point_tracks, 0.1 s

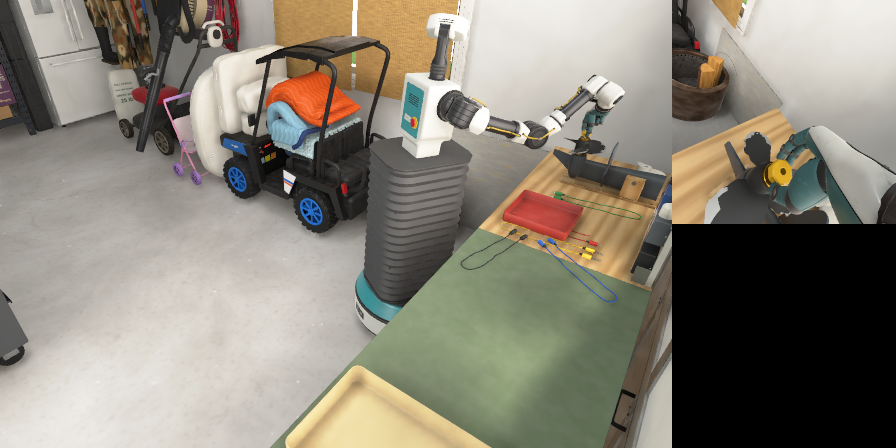R 1072 -392 1917, 0 84 55, 29 -53 80, 30, tips 16 24 124, 24 69 125, 6 70 125, -10 41 57, -22 41 51. Base. Camera 1784, 0 -83 -55
0: (594.7, 103.7, 1.851)
1: (586.9, 133.5, 1.897)
2: (585.0, 129.2, 1.937)
3: (0.016, 0.024, 0.124)
4: (0.024, 0.069, 0.125)
5: (0.006, 0.070, 0.125)
6: (-0.010, 0.041, 0.057)
7: (-0.022, 0.041, 0.051)
base: (0.000, 0.000, 0.000)

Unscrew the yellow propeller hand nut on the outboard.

0: (595.0, 103.7, 1.851)
1: (587.6, 132.8, 1.903)
2: (584.2, 129.6, 1.932)
3: (0.018, 0.054, 0.115)
4: (0.022, 0.056, 0.122)
5: (0.006, 0.057, 0.121)
6: (-0.010, 0.042, 0.056)
7: (-0.021, 0.041, 0.051)
